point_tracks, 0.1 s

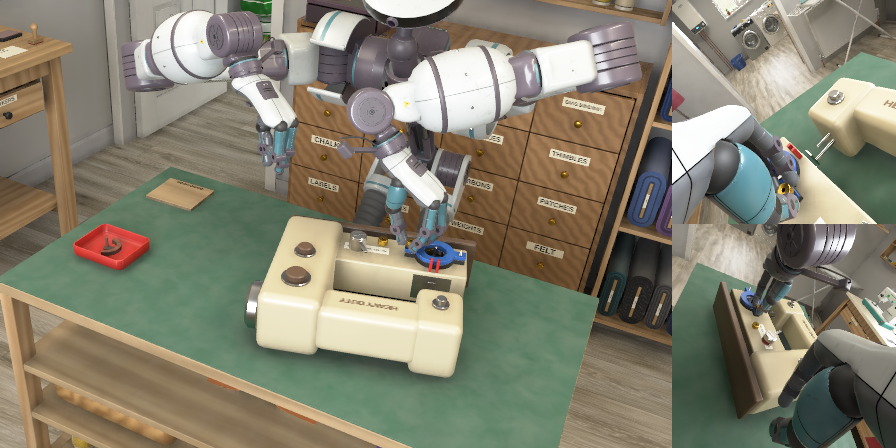R -123 -122 1482, -9 85 51, 61 45 -65, 5, tips 22 40 153, 24 77 155, 9 54 93. L 142 28 1409, -5 85 52, -89 -27 36, 7, tips 23 -40 152, 34 -67 154, 9 -67 154. Base. Camera 874, 8 -85 -52
0: (275.0, 103.0, 1.421)
1: (268.5, 158.0, 1.490)
2: (275.7, 163.1, 1.474)
3: (0.022, 0.040, 0.153)
4: (0.024, 0.077, 0.155)
5: (0.009, 0.054, 0.093)
10: (418.7, 181.1, 1.347)
11: (404.8, 236.1, 1.414)
12: (418.3, 240.2, 1.405)
13: (0.023, -0.040, 0.152)
14: (0.034, -0.067, 0.154)
15: (0.009, -0.067, 0.154)
base: (0.000, 0.000, 0.000)

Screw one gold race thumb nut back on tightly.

0: (275.5, 103.4, 1.420)
1: (269.0, 158.3, 1.490)
2: (276.2, 163.5, 1.474)
5: (0.009, 0.054, 0.092)
10: (419.7, 180.5, 1.349)
11: (408.1, 235.5, 1.417)
12: (415.1, 240.4, 1.403)
13: (0.023, -0.052, 0.149)
14: (0.032, -0.061, 0.151)
15: (0.008, -0.059, 0.151)
